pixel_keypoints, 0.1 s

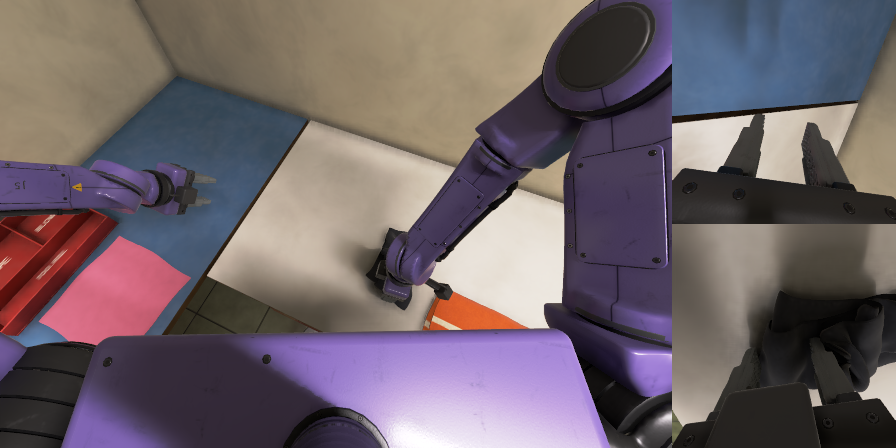R 134 150 664, 0 43 90, 31 -86 41, 55. L -309 -81 644, 24 -11 97, 33 -92 -19, 42. Base. Camera 1461, 0 -44 -90

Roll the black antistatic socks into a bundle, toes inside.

R565567510551608510557570506 L327445501373429501366466501 B500500500
